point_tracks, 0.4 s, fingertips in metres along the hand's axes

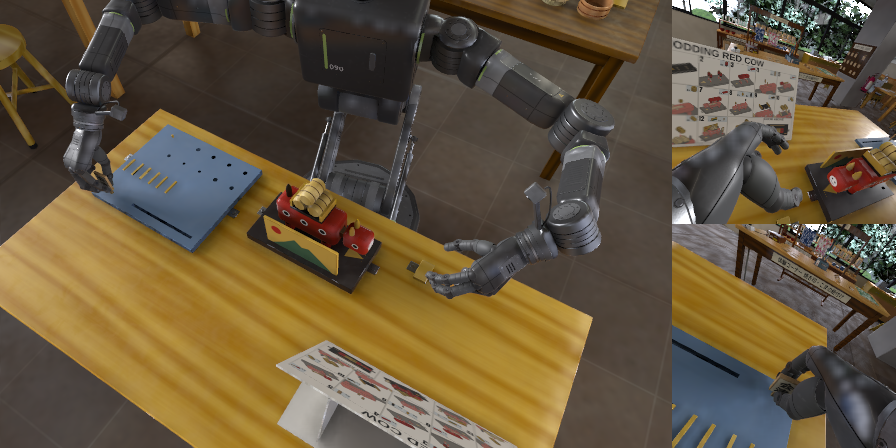R -542 -92 1099, 16 63 76, -51 71 -48, 0, tips 15 39 124, 25 53 126, 8 55 125, -9 40 59, -21 40 53. L 194 71 849, -69 -1 72, 50 -73 47, 58, tips 15 -10 124, 24 -83 125, 6 -83 125, -10 -40 66, -22 -39 60. Base. Camera 900, 1 -55 -83
0: (74.8, 145.3, 1.008)
1: (107.7, 181.0, 1.104)
2: (101.3, 186.8, 1.094)
3 thumb: (0.015, 0.039, 0.124)
4 index: (0.025, 0.053, 0.126)
5 middle: (0.008, 0.055, 0.125)
6 ring: (-0.009, 0.040, 0.059)
7 little: (-0.021, 0.040, 0.053)
10: (504.8, 266.9, 0.763)
11: (450.0, 245.7, 0.868)
12: (433.2, 278.7, 0.831)
13 thumb: (0.015, -0.010, 0.124)
14 index: (0.024, -0.083, 0.125)
15 middle: (0.006, -0.083, 0.125)
16 ring: (-0.010, -0.040, 0.066)
17 little: (-0.022, -0.039, 0.060)
base: (0.000, 0.000, 0.000)

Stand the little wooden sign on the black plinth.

0: (74.2, 136.7, 0.981)
1: (110.0, 173.0, 1.077)
2: (103.5, 179.0, 1.068)
3 thumb: (0.019, 0.065, 0.111)
4 index: (0.020, 0.038, 0.119)
5 middle: (0.006, 0.043, 0.119)
6 ring: (-0.010, 0.041, 0.057)
7 little: (-0.021, 0.041, 0.051)
10: (505.0, 267.0, 0.763)
11: (450.1, 245.7, 0.868)
12: (433.3, 278.7, 0.831)
13 thumb: (0.015, -0.011, 0.124)
16 ring: (-0.010, -0.040, 0.065)
